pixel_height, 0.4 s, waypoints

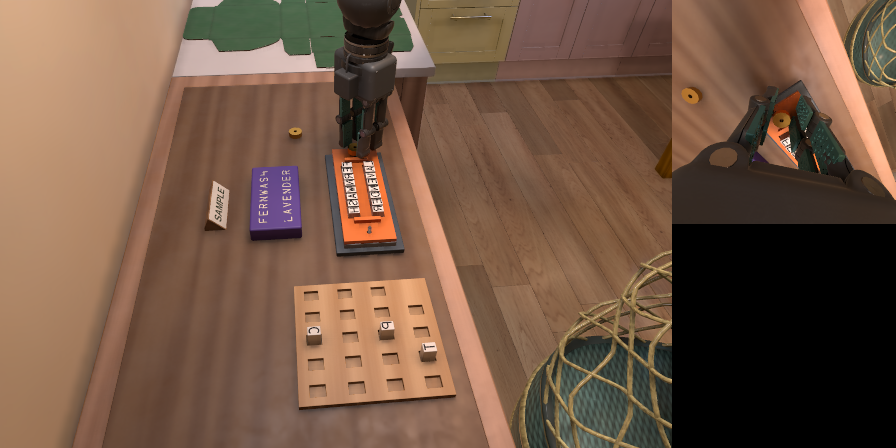R 45 496 710, 0 100 0, 70 0 -72, 27. Camera 555, 1 70 71, 100 -1 0

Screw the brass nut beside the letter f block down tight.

R354135060500405500500
